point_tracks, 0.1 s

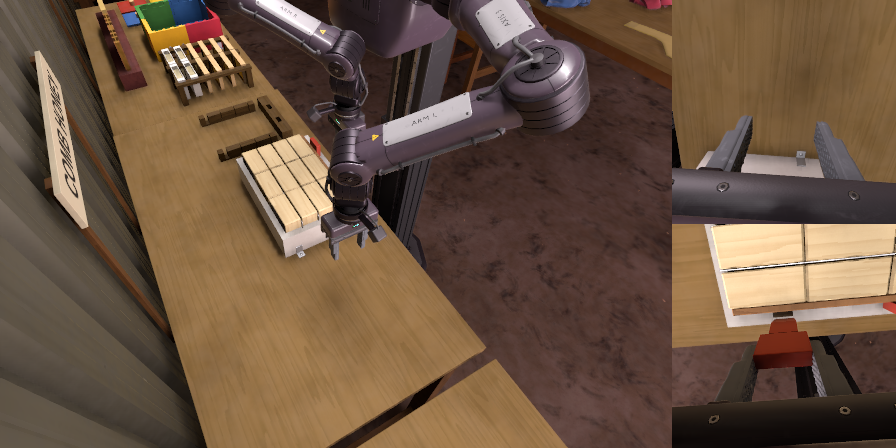R 25 -193 1039, -1 62 78, -48 -69 54, 46. L 27 53 869, -1 63 78, -87 38 -31, 57. Base. Camera 908, 1 -62 -78
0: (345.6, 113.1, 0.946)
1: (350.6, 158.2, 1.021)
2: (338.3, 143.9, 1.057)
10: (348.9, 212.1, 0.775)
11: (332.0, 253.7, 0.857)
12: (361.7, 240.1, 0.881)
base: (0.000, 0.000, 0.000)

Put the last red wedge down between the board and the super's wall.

0: (345.4, 118.8, 0.958)
1: (349.3, 161.9, 1.037)
2: (339.1, 149.7, 1.067)
10: (348.9, 212.1, 0.775)
11: (332.0, 253.8, 0.857)
12: (361.7, 240.2, 0.881)
